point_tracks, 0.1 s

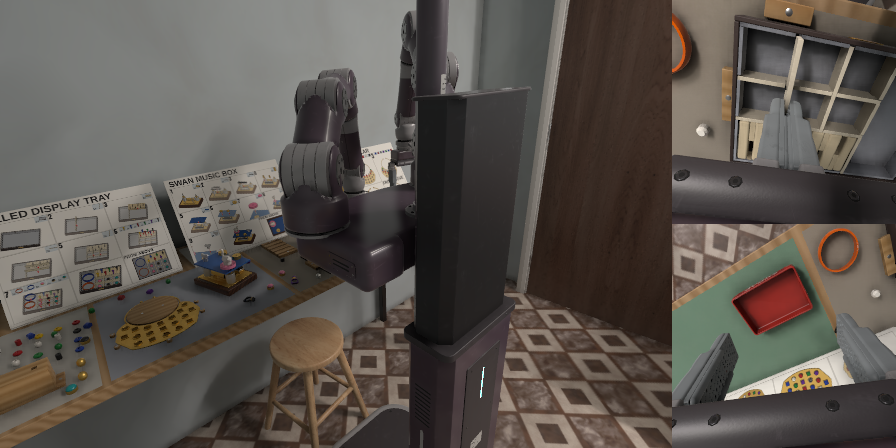R 245 -138 1192, 8 93 37, -93 20 -31, 94. L 66 38 1127, 6 93 36, -78 27 -57, 3. Base. Camera 497, -7 -93 -36
0: (405.1, 148.9, 1.148)
1: (418.9, 180.8, 1.210)
2: (390.8, 186.2, 1.174)
10: (353.3, 199.9, 1.083)
11: (352.3, 235.6, 1.120)
12: (357.5, 233.6, 1.133)
base: (0.000, 0.000, 0.000)

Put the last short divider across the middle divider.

10: (353.5, 200.8, 1.084)
11: (352.9, 236.3, 1.122)
12: (357.3, 234.5, 1.134)
